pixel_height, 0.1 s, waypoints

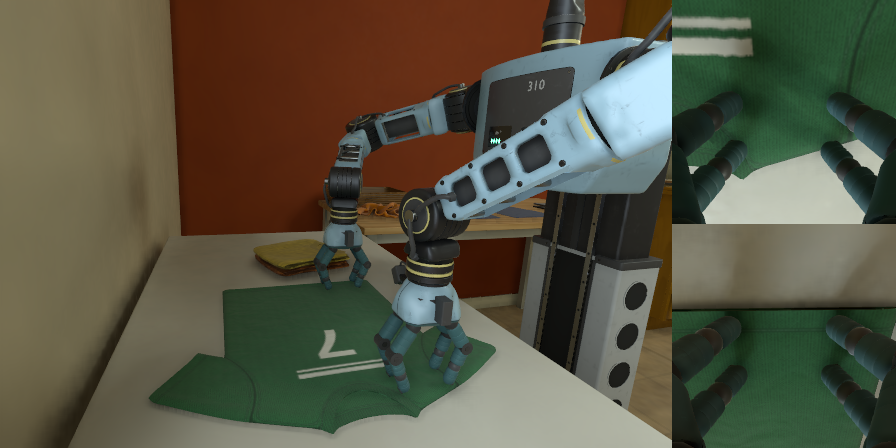R 23 305 820, 0 100 0, 96 0 29, 52, tips 19 -34 131, 19 34 131, -19 34 131, -19 -34 131. L 127 304 473, 0 100 0, 96 0 29, 52, tips 19 34 131, 19 -34 131, -19 -34 131, -19 34 131. Base. Camera 325, 1 21 98, 100 -4 0

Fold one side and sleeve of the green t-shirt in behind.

R340279019500501499501t500500499i500500500m500500500r500500500 L419372018500500500501t500500499i500500500m500500500r500500500 B501500500
